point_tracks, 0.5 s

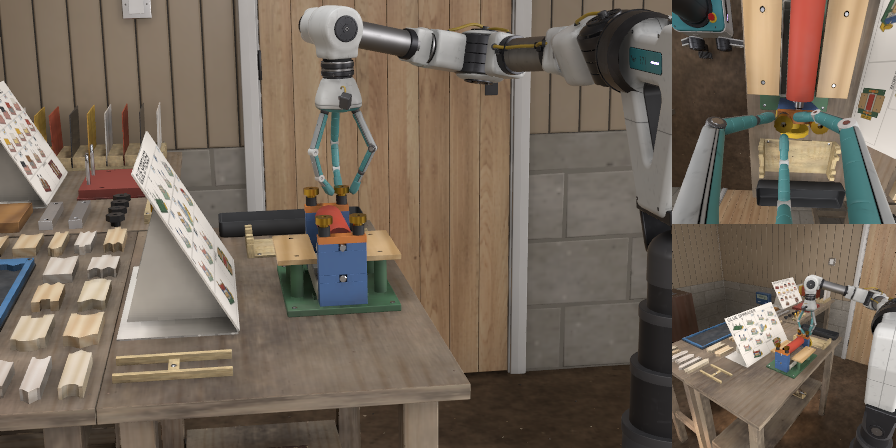R 9 -68 2065, 3 97 24, -93 -6 35, 33, tips 0 -23 200, 20 12 199, -20 12 199. Base. Camera 588, -2 -97 -24
0: (338.0, 121.6, 2.036)
1: (353.4, 186.9, 2.056)
2: (326.3, 185.5, 2.075)
3: (0.000, -0.023, 0.200)
4: (0.020, 0.012, 0.199)
5: (-0.020, 0.012, 0.199)
base: (0.000, 0.000, 0.000)

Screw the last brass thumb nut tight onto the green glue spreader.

0: (337.9, 121.7, 2.035)
1: (347.3, 186.7, 2.059)
2: (332.3, 186.0, 2.069)
3: (0.000, -0.011, 0.200)
4: (0.010, 0.005, 0.199)
5: (-0.010, 0.006, 0.199)
